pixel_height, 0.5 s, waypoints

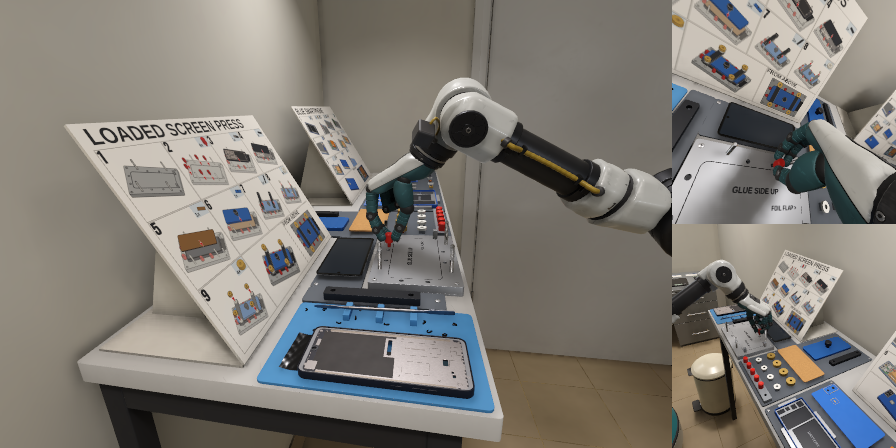R 81 200 557, 0 100 0, -84 0 55, 5, tips 15 37 124, 24 58 125, 6 56 125, -10 43 56, -22 41 51. Base. Camera 240, -2 31 95, 100 6 0

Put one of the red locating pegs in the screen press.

R388234036500501500495t501514495i498492497m499493497r500500500l501500500
